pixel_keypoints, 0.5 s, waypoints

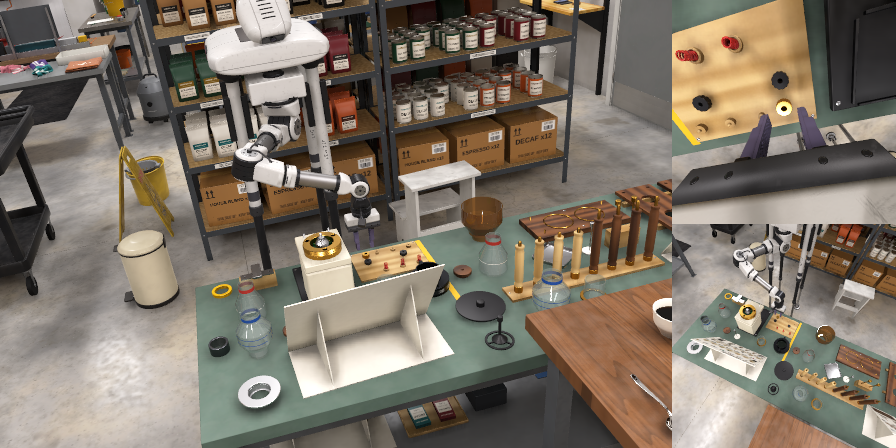R 98 71 2045, 11 87 49, -97 21 -14, 38. Base. Camera 1117, -12 -87 -48

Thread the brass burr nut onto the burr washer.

R525499509
